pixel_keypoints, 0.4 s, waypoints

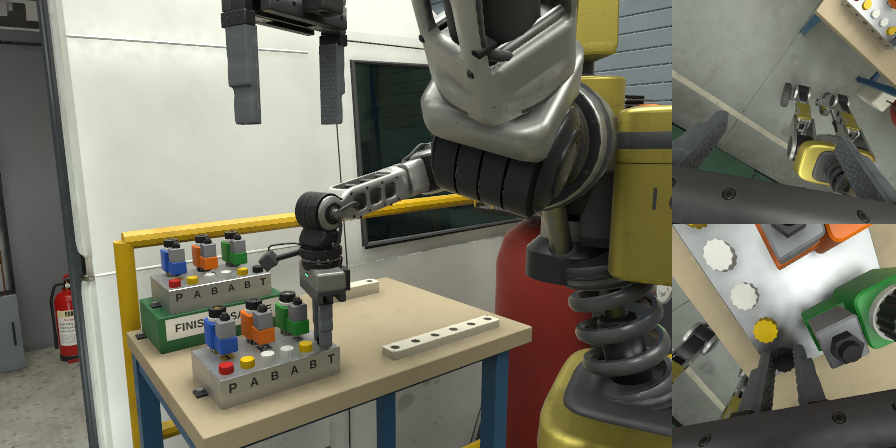R -22 185 869, 2 99 17, -31 -15 94, 20. L -37 -100 466, 2 98 17, 54 -16 82, 110. Base. Camera 391, -2 -99 -17

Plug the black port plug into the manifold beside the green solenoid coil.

R484561500491676492482658508 L452127502 B500500500
